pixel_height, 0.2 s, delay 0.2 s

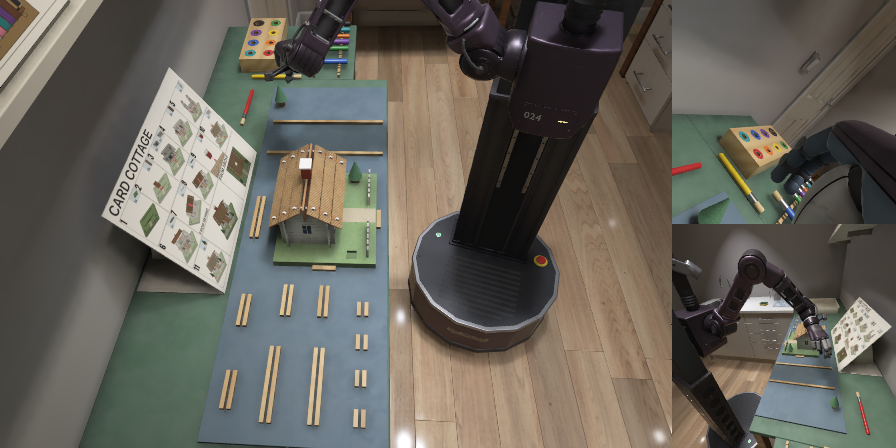R -156 686 989, -15 93 34, -31 -37 87, 36, tips 13 15 104, 20 64 106, 5 63 105, -8 33 55, -18 32 50. Base. Camera 877, -4 80 60, 100 5 0

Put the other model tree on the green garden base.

R283070182501505501512t500494500i500506500m500507500r500500500l500500500 B500500500
